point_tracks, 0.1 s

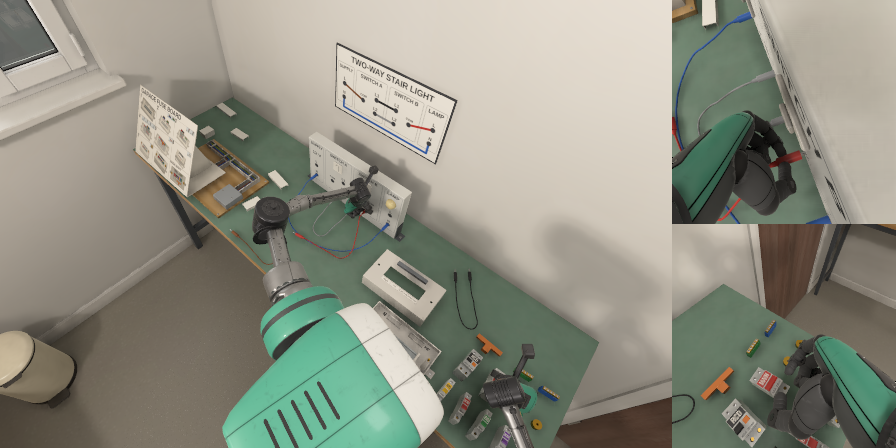R 441 406 918, 0 9 100, 85 52 -4, 14, tips 18 27 107, 17 68 108, 6 44 74, -10 40 66, -21 39 59. L 115 -42 1360, 52 52 68, 70 19 -69, 0, tips 17 -35 106, 19 -55 107, 7 -45 63, -10 -42 57, -22 -42 52. Base. Camera 1146, 2 -59 -80
0: (530.8, 397.9, 0.798)
1: (499.3, 375.9, 0.919)
2: (510.8, 383.0, 0.917)
3: (0.018, 0.027, 0.107)
4: (0.017, 0.068, 0.108)
5: (0.006, 0.044, 0.074)
6: (-0.010, 0.040, 0.066)
7: (-0.021, 0.039, 0.059)
10: (349.6, 194.1, 1.279)
11: (367.0, 212.5, 1.353)
12: (363.0, 211.6, 1.367)
13: (0.017, -0.035, 0.106)
14: (0.019, -0.055, 0.107)
15: (0.007, -0.045, 0.063)
16: (-0.010, -0.042, 0.057)
17: (-0.022, -0.042, 0.052)
base: (0.000, 0.000, 0.000)

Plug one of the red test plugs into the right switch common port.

0: (530.9, 397.7, 0.799)
1: (499.4, 375.7, 0.919)
2: (510.9, 382.8, 0.918)
3: (0.018, 0.026, 0.108)
4: (0.017, 0.067, 0.108)
6: (-0.010, 0.040, 0.065)
10: (351.3, 192.8, 1.283)
11: (368.6, 211.2, 1.357)
12: (364.6, 210.3, 1.371)
13: (0.021, -0.057, 0.091)
14: (0.024, -0.034, 0.091)
16: (-0.010, -0.043, 0.056)
17: (-0.022, -0.042, 0.051)
